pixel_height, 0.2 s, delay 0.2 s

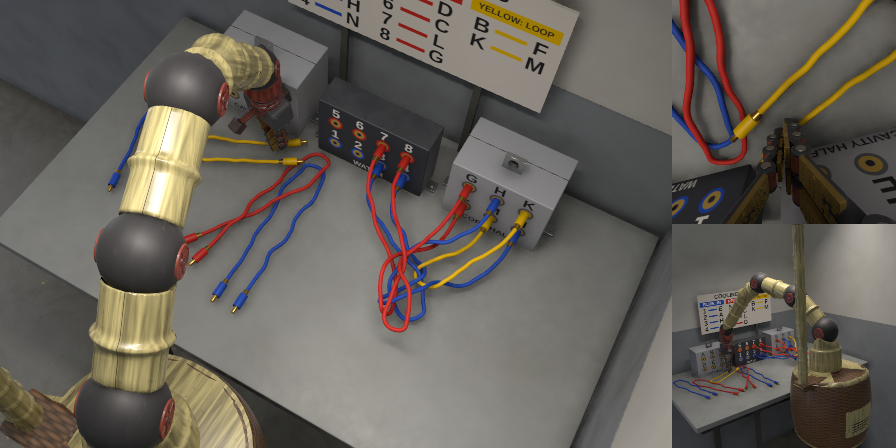R -88 1424 1014, 11 99 11, -71 0 71, 0. Base. Camera 1450, 2 87 50, 100 -2 0

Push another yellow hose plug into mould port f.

R279139032498500501527 B500500500
